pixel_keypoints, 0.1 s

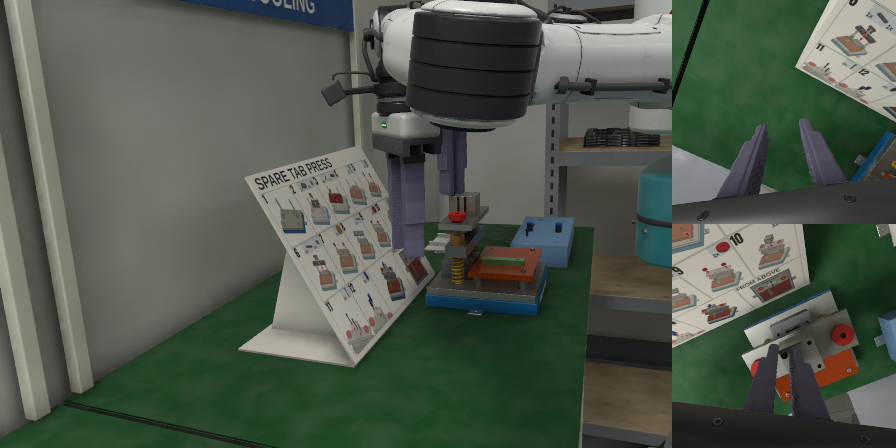R 206 -65 1040, 6 98 21, 84 -16 52, 15. L 92 25 753, 6 97 22, -20 -20 96, 39. Base. Camera 370, -6 -97 -22

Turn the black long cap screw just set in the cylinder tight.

R613341499611447494618442505 L567388500563520500578536500 B500500500
